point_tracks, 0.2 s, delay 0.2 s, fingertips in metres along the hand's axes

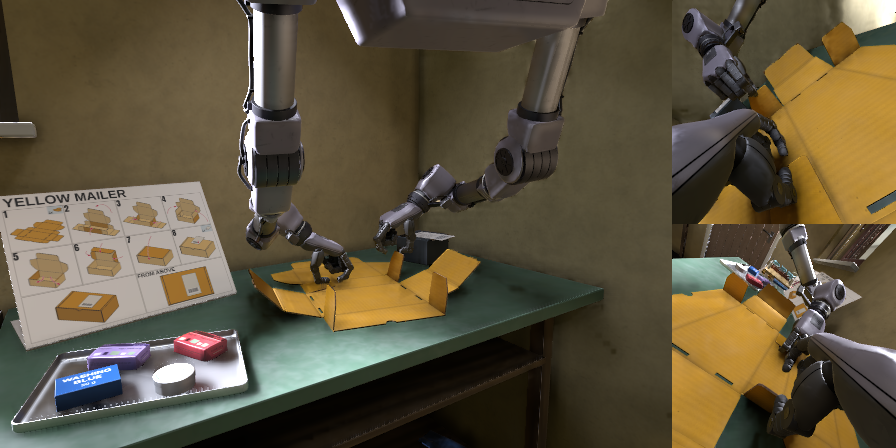R 146 78 1127, -10 98 14, -95 -6 -29, 19, tips 17 25 106, 23 75 110, 5 44 74, -11 40 66, -27 38 59. L -6 146 1093, 14 97 20, -95 19 -25, 7, tips 16 -31 108, 22 -62 110, 5 -44 74, -11 -40 66, -27 -37 59. Base. Camera 1109, -3 -99 -17
0: (397.8, 207.1, 1.111)
1: (398.9, 253.7, 1.133)
2: (385.0, 253.1, 1.122)
3 thumb: (0.017, 0.025, 0.106)
4 index: (0.023, 0.075, 0.110)
5 middle: (0.005, 0.044, 0.074)
6 ring: (-0.011, 0.040, 0.066)
7 little: (-0.027, 0.038, 0.059)
10: (325.6, 235.4, 1.069)
11: (327.5, 283.2, 1.089)
12: (337.8, 280.7, 1.096)
13 thumb: (0.016, -0.031, 0.108)
14 index: (0.022, -0.062, 0.110)
15 middle: (0.005, -0.044, 0.074)
16 ring: (-0.011, -0.040, 0.066)
17 little: (-0.027, -0.037, 0.059)
base: (0.000, 0.000, 0.000)

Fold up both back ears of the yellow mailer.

0: (381.5, 214.2, 1.099)
1: (384.2, 261.1, 1.122)
2: (368.9, 260.8, 1.109)
3 thumb: (0.015, 0.022, 0.108)
4 index: (0.023, 0.074, 0.110)
5 middle: (0.005, 0.044, 0.073)
7 little: (-0.027, 0.037, 0.059)
10: (323.8, 238.8, 1.066)
11: (323.1, 287.2, 1.085)
12: (338.6, 283.5, 1.095)
13 thumb: (0.010, -0.017, 0.112)
